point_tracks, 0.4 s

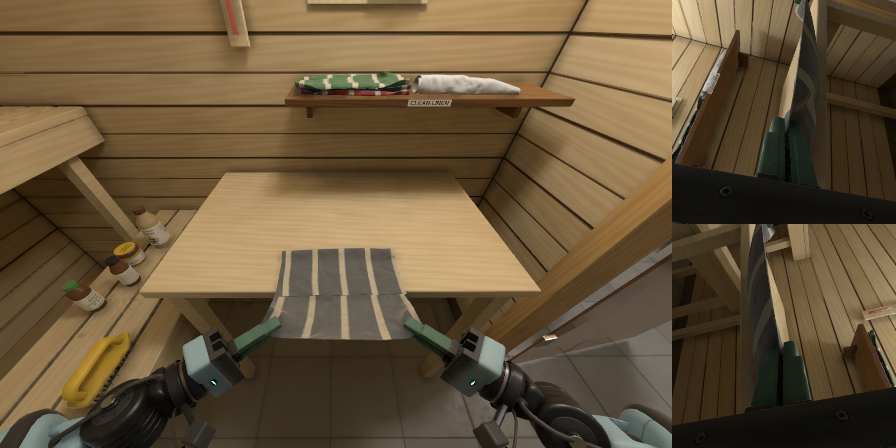R 133 181 396, -79 -39 47, -1 -76 -65, 2. L -111 182 397, 80 -38 46, -1 77 64, 2. Base. Head 0 42. Camera 1263, 0 -74 -67
0: (485.5, 373.2, 0.340)
1: (409.0, 328.5, 0.403)
2: (411.5, 322.7, 0.389)
10: (199.2, 372.5, 0.341)
11: (273.5, 328.5, 0.404)
12: (271.3, 322.7, 0.390)
base: (0.000, 0.000, 0.000)
head: (-0.002, 0.732)

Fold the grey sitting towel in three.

0: (486.7, 373.7, 0.338)
1: (409.1, 330.1, 0.399)
2: (411.4, 324.7, 0.387)
10: (197.7, 375.0, 0.337)
11: (272.9, 330.1, 0.399)
12: (270.9, 324.7, 0.387)
head: (-0.004, 0.732)
